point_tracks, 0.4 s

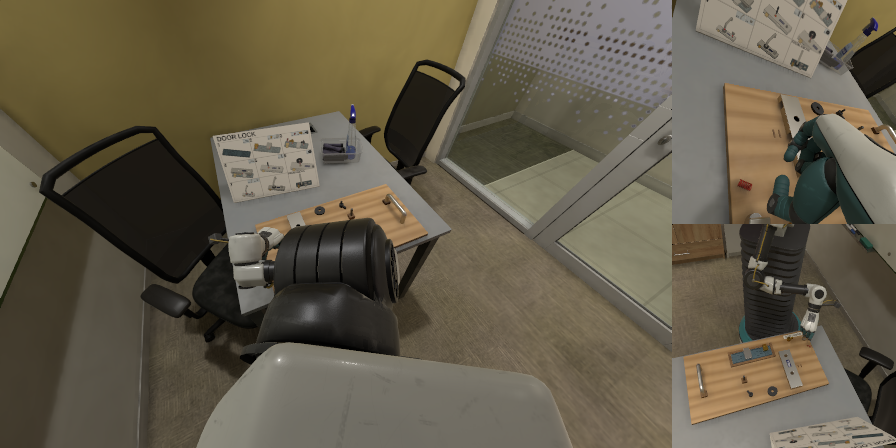R -229 90 790, -6 60 80, 20 -78 60, 8, tips 17 30 105, 18 63 106, 6 43 73, -10 40 65, -21 39 58. Base. Head -83 51. Camera 796, 0 -63 -78
0: (261.2, 229.0, 0.694)
1: (266.6, 252.8, 0.782)
2: (269.7, 245.8, 0.799)
3: (0.017, 0.030, 0.105)
4: (0.018, 0.063, 0.106)
5: (0.006, 0.043, 0.073)
6: (-0.010, 0.040, 0.065)
7: (-0.021, 0.039, 0.058)
base: (0.000, 0.000, 0.000)
head: (-1.452, 0.886)

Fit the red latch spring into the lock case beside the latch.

0: (262.0, 240.7, 0.752)
1: (268.6, 263.3, 0.835)
2: (271.4, 255.5, 0.856)
3: (0.017, 0.027, 0.106)
4: (0.017, 0.067, 0.107)
5: (0.006, 0.043, 0.075)
6: (-0.010, 0.040, 0.066)
7: (-0.021, 0.039, 0.059)
